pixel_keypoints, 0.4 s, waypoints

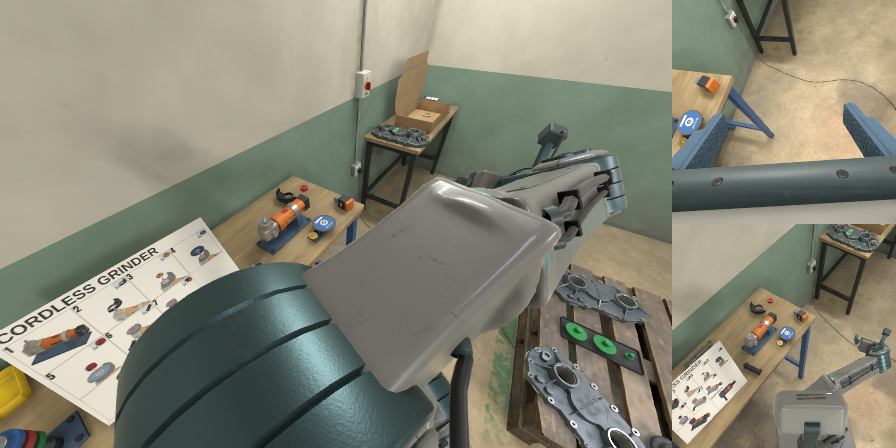R 298 -59 477, 14 -9 99, 95 29 -11, 110. Base. Camera 702, 0 -72 -70

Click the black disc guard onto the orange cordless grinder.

R675452501 B544505633
